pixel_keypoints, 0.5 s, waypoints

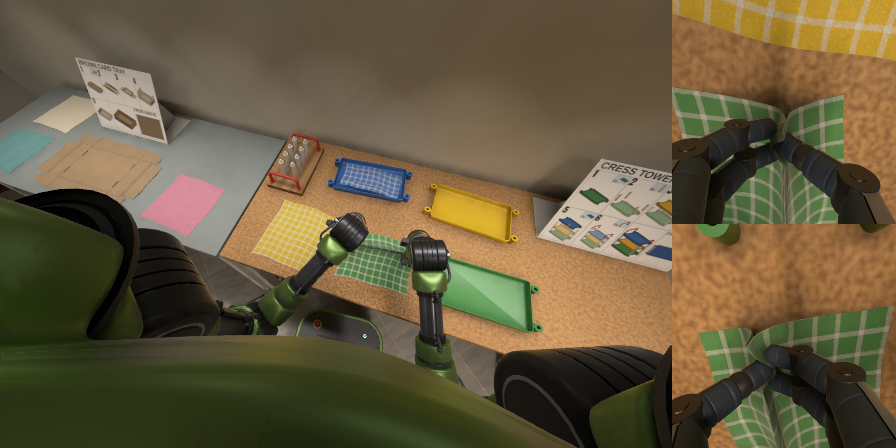R 237 117 756, 0 46 89, -30 85 -44, 0, tips 0 -17 142, 12 -6 143, -12 -6 143. L 53 65 784, 0 46 89, 30 -84 44, 0, tips 0 1 143, 12 -14 143, -12 -10 147. Base. Camera 775, 0 -46 -89

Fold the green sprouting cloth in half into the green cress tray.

R583524463571541469570550468t500523488i500483489m500483488 L517496467t500474481i500515494m500527486 B500500500
